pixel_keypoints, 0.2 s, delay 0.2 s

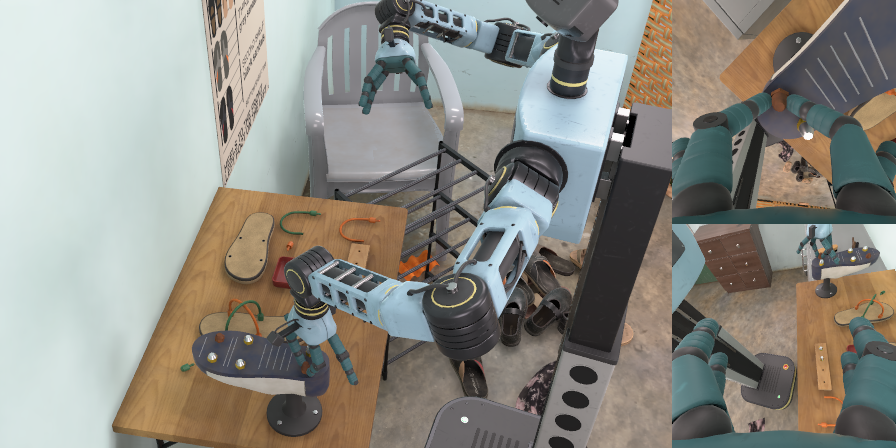R 124 -253 1676, -1 95 -31, -97 6 22, 112, tips 19 -66 131, 19 66 131, -19 66 131, -19 -66 131. L -43 242 1468, -1 75 67, -64 -51 57, 11, tips 18 9 131, 19 -18 133, -19 -91 115, -19 95 113. Base. Camera 1341, 0 -75 -66

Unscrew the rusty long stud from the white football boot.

R558240499590312499527321499 L465630503461698496472694510t500488495i500508497m500500500r500500500 B500500500
